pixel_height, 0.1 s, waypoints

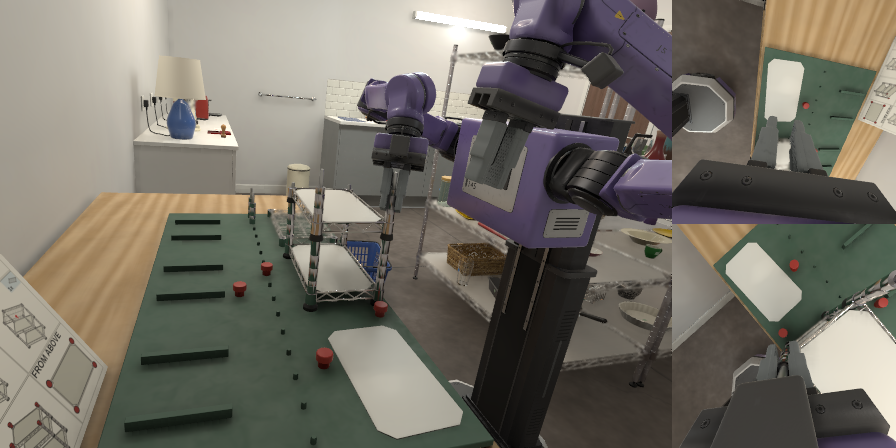R 118 188 705, -10 91 -41, -97 0 23, 16. L 196 83 495, -20 98 -6, -94 -21 -27, 20. Base. Camera 407, 3 32 95, 100 -10 0

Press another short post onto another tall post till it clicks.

R390203219500501501485 L485174323 B500500500
